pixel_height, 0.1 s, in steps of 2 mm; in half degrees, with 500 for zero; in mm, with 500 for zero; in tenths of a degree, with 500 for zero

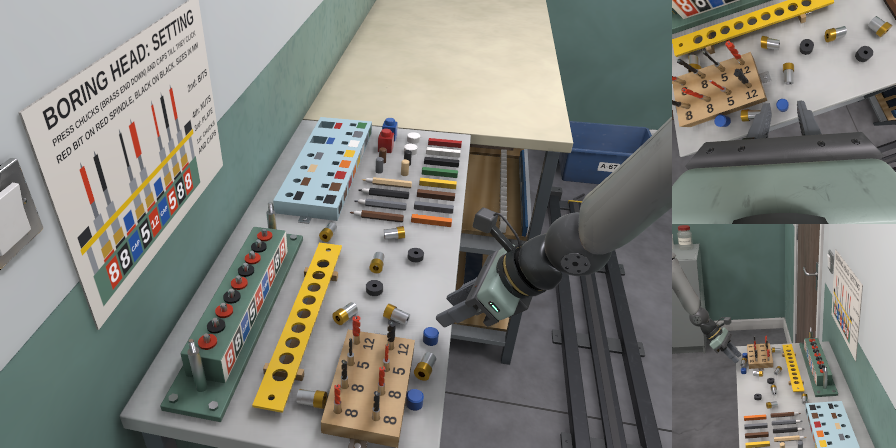R 161 619 635, -57 77 30, 47 0 88, 37. Base. Camera 1515, -1 59 81, 100 2 0

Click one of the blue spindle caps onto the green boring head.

R446319438500500500500
